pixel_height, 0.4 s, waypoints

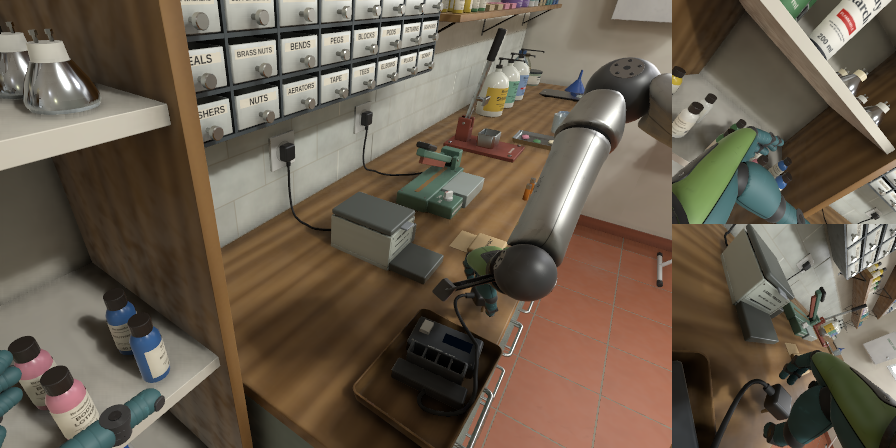R 282 475 534, 28 93 22, -10 -20 97, 60, tips 15 10 125, 23 85 126, 6 85 125, -10 40 66, -22 39 60. L -175 236 161, 22 11 97, 98 -2 -22, 96, tips 15 12 123, 21 -106 124, 4 -106 125, -13 -107 122, -28 -104 102. Camera 518, 1 53 85, 100 -3 0

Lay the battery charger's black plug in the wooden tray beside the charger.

R481294036500500500496t500500500i500496500m500497500r500500499l500500499
